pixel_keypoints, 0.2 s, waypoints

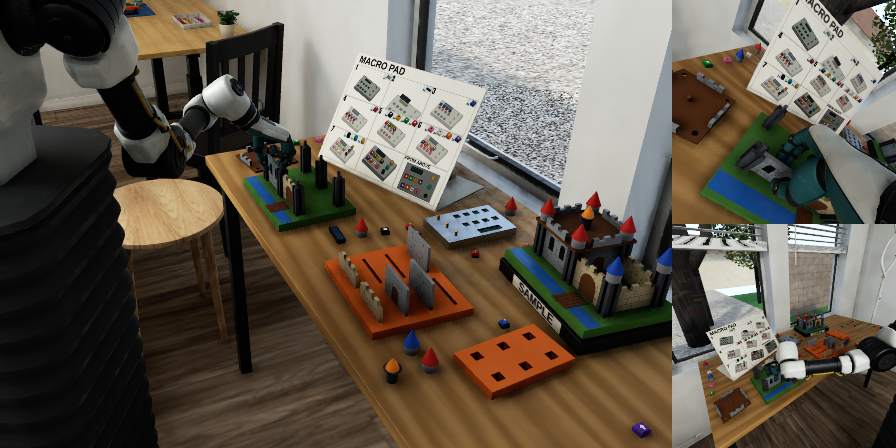R -150 -143 1549, 2 87 50, 91 -23 35, 23, tips 15 28 125, 24 66 125, 6 66 125, -10 41 62, -21 39 57. Base. Camera 728, 0 -87 -50

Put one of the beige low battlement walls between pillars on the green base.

R434332496428406495448400497t500500500i500500500m500501500r500501502l500500501 B500500500
